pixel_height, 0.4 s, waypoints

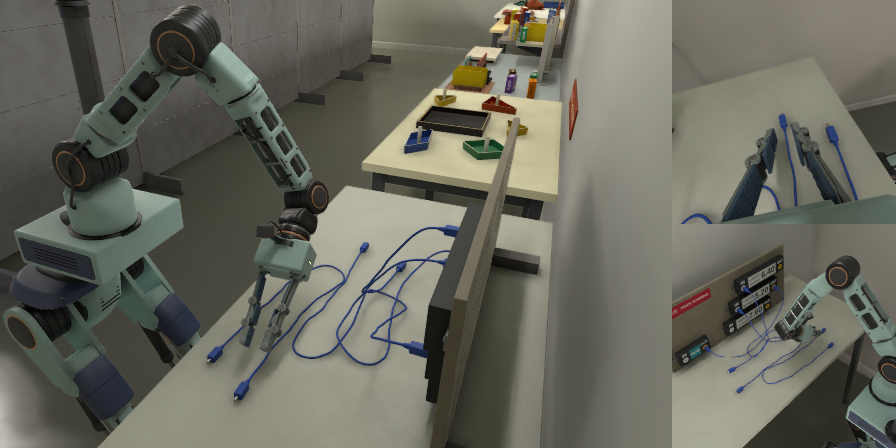R -124 601 688, -27 60 -76, -94 0 33, 28. Base. Camera 666, 1 48 88, 100 -2 0

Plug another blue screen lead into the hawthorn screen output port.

R246368035499500501500 B500500500
